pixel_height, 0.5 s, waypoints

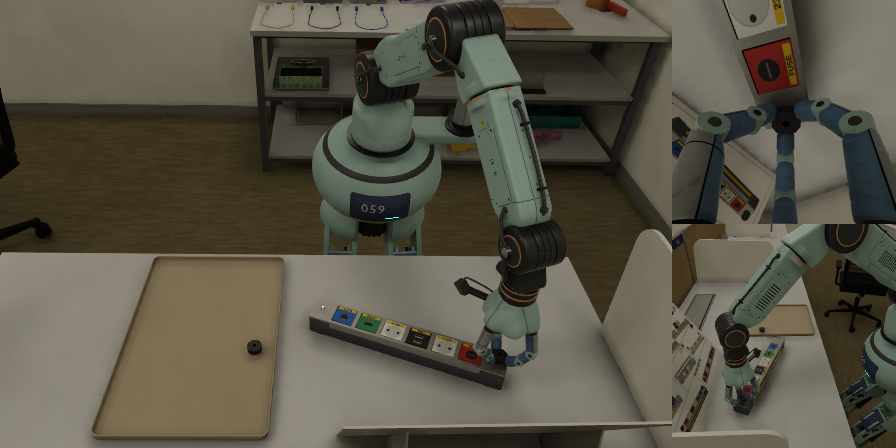R 300 789 643, 0 100 1, 91 0 42, 22, tips 0 -17 146, 18 9 146, -16 11 146. Base. Camera 855, 1 62 79, 100 -2 0

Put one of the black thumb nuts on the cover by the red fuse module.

R497353064500621499485t500511495i484492492m514491493 B500500500
